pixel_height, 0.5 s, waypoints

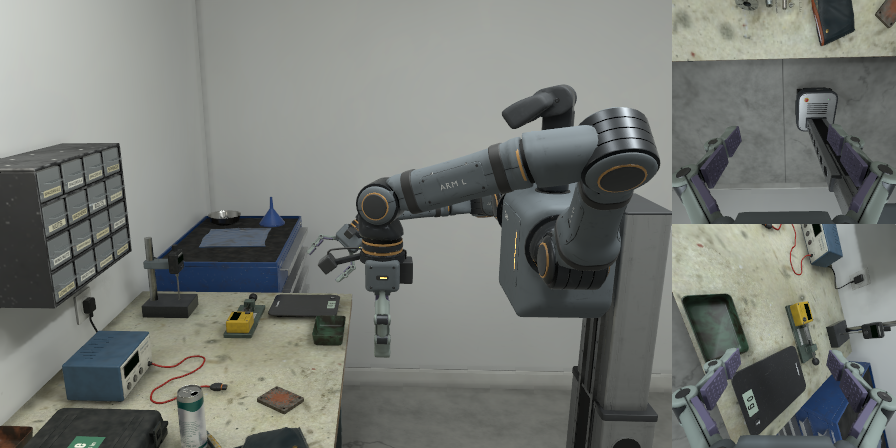R -50 578 1647, -71 67 -22, -70 -62 36, 106. L 67 428 865, 0 100 0, 7 0 100, 106. Camera 767, 0 26 97, 100 2 0

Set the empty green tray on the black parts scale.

R326286126436557487500 L381338339
